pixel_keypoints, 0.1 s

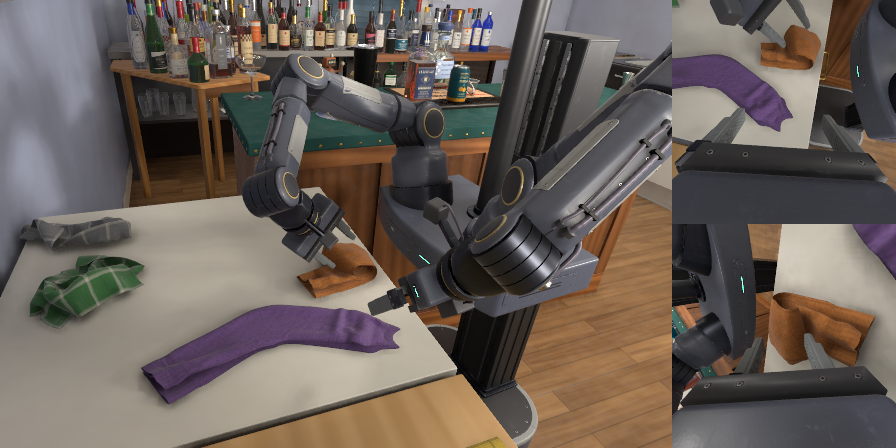R 5 48 849, 48 43 76, -58 81 -10, 57. L 110 109 660, -37 34 86, 87 -21 45, 110. Base. Camera 1301, 4 -87 -49

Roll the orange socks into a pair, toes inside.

R472474490513502492488547485 L619577500
